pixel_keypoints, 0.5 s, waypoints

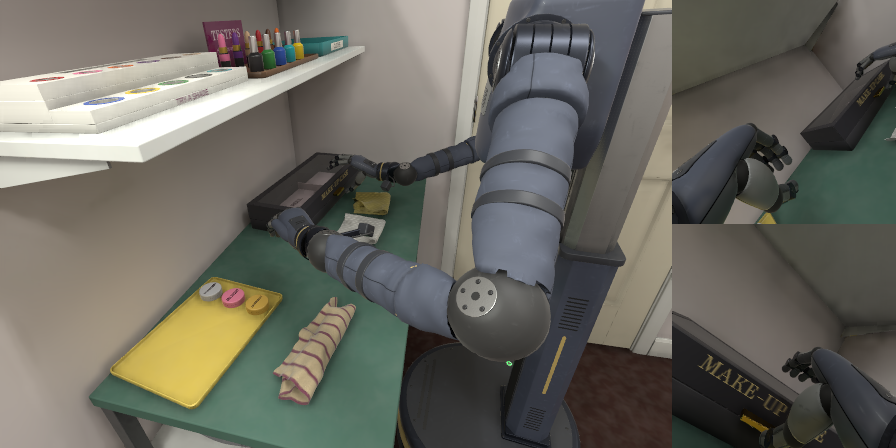R 12 -153 1203, -70 40 59, -60 -78 -18, 82, tips 15 -2 124, 21 95 126, 4 96 125, -13 96 122, -28 97 106. L -99 30 819, -28 40 87, 42 87 -26, 21, tips 15 -29 124, 21 -64 125, 4 -65 125, -13 -65 122, -28 -66 110. Base. Camera 1021, -6 -86 -50

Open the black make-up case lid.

R529404500t500501500i500500500m500500500r500500500l500500500 L467485499461532498452505500t500500500i500500500m500499500r500501500l500500500 B500500500
